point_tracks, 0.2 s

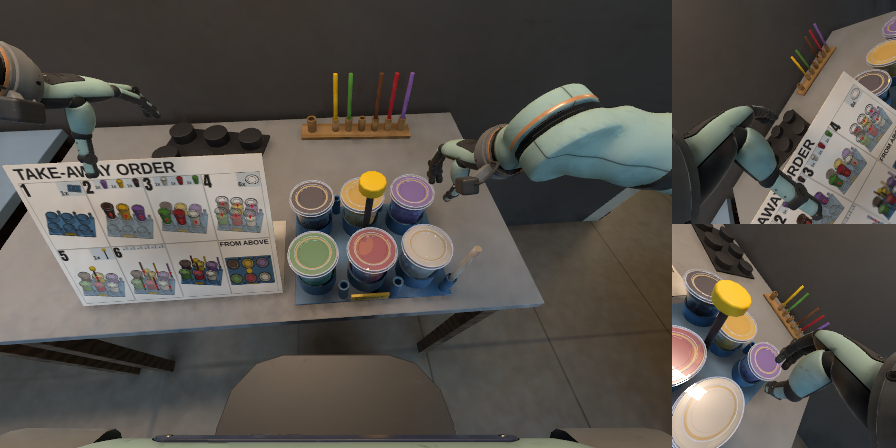R 180 -64 465, 0 56 83, -25 -80 54, 27, tips 12 19 105, 20 59 105, 6 59 105. L -294 -114 386, 1 55 83, -24 81 -54, 81, tips 13 24 95, 18 -102 96, 3 -103 97. Base. Head 0 52. Camera 583, 0 -56 -83
0: (470.1, 125.3, 0.366)
1: (447.6, 195.9, 0.453)
2: (434.7, 175.5, 0.478)
3: (0.012, 0.019, 0.105)
4: (0.020, 0.059, 0.105)
5: (0.006, 0.059, 0.105)
10: (53.5, 50.7, 0.286)
11: (101.9, 167.3, 0.359)
12: (148.4, 120.7, 0.413)
13: (0.013, 0.024, 0.095)
14: (0.018, -0.102, 0.096)
15: (0.003, -0.103, 0.097)
base: (0.000, 0.000, 0.000)
head: (-0.001, 0.900)

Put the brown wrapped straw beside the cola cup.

0: (469.3, 124.9, 0.366)
1: (447.1, 195.6, 0.453)
2: (434.2, 175.2, 0.478)
3: (0.013, 0.019, 0.105)
10: (53.1, 50.7, 0.287)
11: (101.6, 167.2, 0.360)
12: (148.1, 120.6, 0.414)
base: (0.030, -0.008, 0.111)
